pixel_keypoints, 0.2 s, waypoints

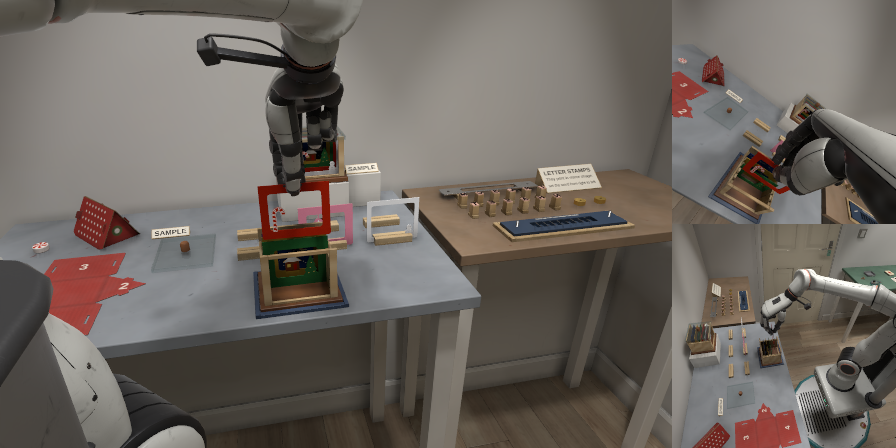R -67 -67 699, 1 89 46, -19 -45 87, 0, tips 21 57 176, 34 75 178, 9 74 178, -15 61 79, -31 60 72. Base. Camera 450, -2 -90 -43

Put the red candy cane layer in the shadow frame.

R452321502456442504455434504t501510497i499495498m499495498r500501500l501500500 B500500500
